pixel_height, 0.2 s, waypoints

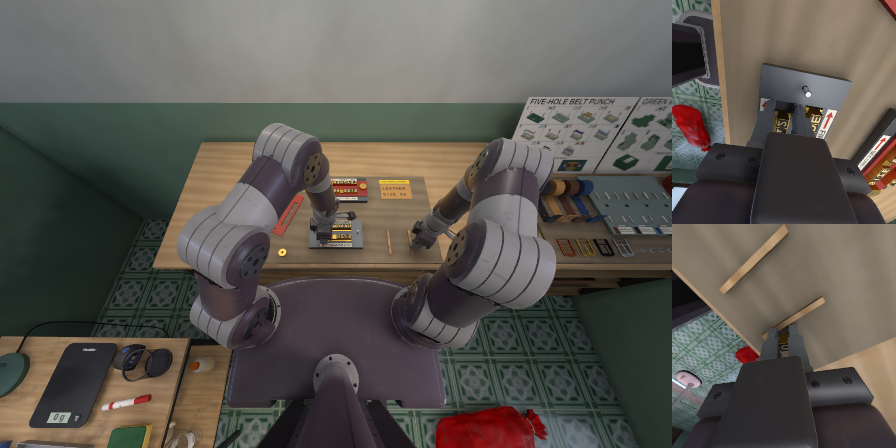R 291 758 318, -9 100 -3, 42 7 90, 16. L -45 748 344, -6 100 0, 0 0 100, 28. Base. Head 0 62. Camera 793, 0 88 47, 100 0 0

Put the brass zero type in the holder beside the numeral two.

R415243035500500500490 L323236044500500500506 B500500500 E500499
